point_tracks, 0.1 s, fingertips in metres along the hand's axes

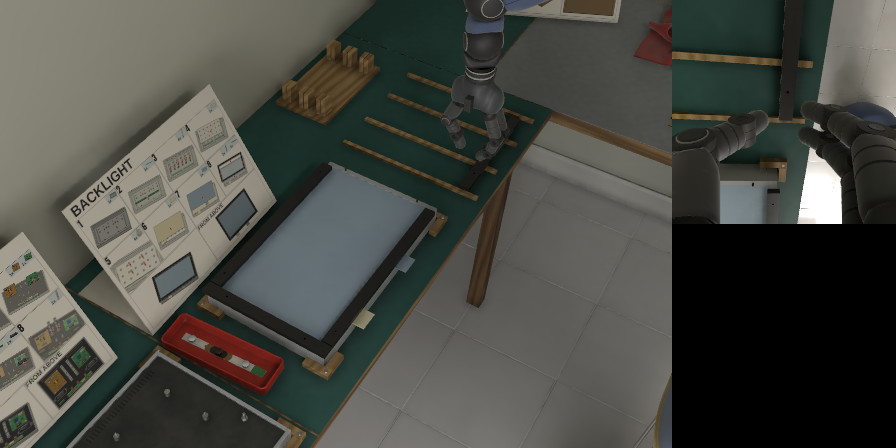R 296 -173 1785, 4 70 71, 84 36 -40, 33, tips 0 -29 177, 15 27 178, -15 27 178. Base. Camera 1304, 0 -68 -74
0: (476.1, 98.7, 1.700)
1: (460.4, 139.5, 1.796)
2: (482.7, 147.4, 1.774)
3 thumb: (0.000, -0.029, 0.177)
4 index: (0.015, 0.027, 0.178)
5 middle: (-0.015, 0.027, 0.178)
base: (0.000, 0.000, 0.000)

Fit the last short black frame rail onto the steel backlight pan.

0: (490.8, 84.2, 1.737)
1: (475.2, 124.9, 1.834)
2: (497.4, 132.3, 1.812)
3 thumb: (0.000, -0.028, 0.177)
4 index: (0.015, 0.028, 0.179)
5 middle: (-0.015, 0.027, 0.179)
